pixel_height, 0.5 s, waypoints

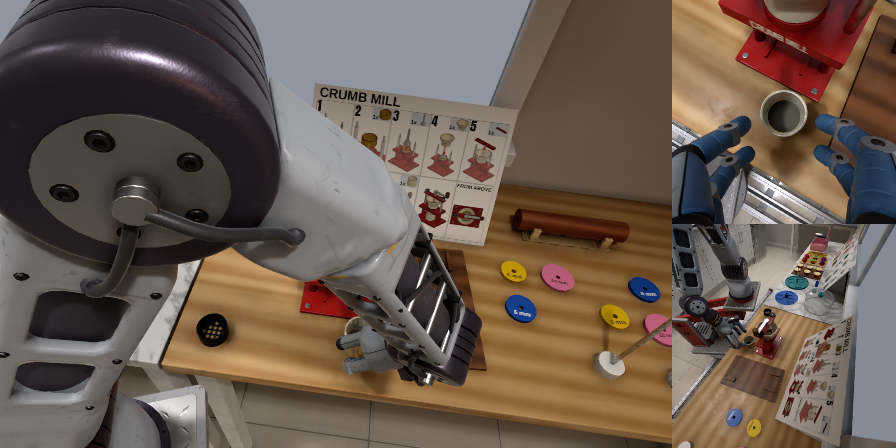R 101 641 302, -17 90 40, 92 -1 39, 66, tips 18 -41 146, 18 41 147, -18 41 146, -18 -41 147. Base. Camera 708, 5 75 66, 100 -7 0

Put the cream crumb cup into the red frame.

R364341039501500500501t500500500i500500500m500501500r500500500 B500500500
